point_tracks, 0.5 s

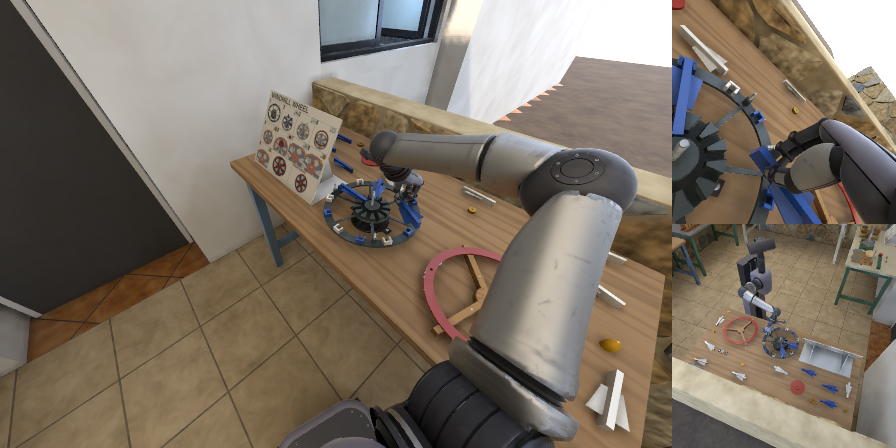R 186 -70 630, -1 70 71, 92 -28 29, 5, tips 13 29 105, 20 48 106, 5 46 105, -9 36 47. Base. Head -26 46. Camera 536, 0 -70 -72
0: (412.2, 159.6, 0.544)
1: (397.5, 199.3, 0.626)
2: (404.9, 197.1, 0.633)
3: (0.013, 0.029, 0.105)
4: (0.020, 0.048, 0.106)
5: (0.005, 0.046, 0.105)
6: (-0.009, 0.036, 0.047)
base: (0.000, 0.000, 0.000)
head: (-0.448, 0.798)

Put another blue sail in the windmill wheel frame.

0: (394.2, 165.5, 0.577)
1: (383.8, 203.0, 0.657)
2: (388.2, 200.2, 0.666)
3: (0.012, 0.043, 0.100)
4: (0.019, 0.042, 0.103)
5: (0.004, 0.036, 0.100)
6: (-0.009, 0.035, 0.048)
head: (-0.447, 0.798)
